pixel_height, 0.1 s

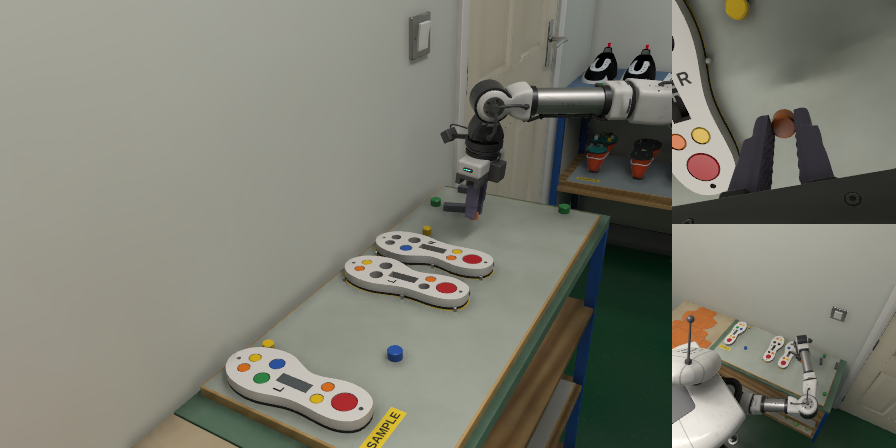R 245 535 1125, -8 100 6, 60 0 80, 18. Base. Camera 623, -2 44 90, 100 5 0

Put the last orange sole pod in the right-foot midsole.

R445211088500498500493 B500500500
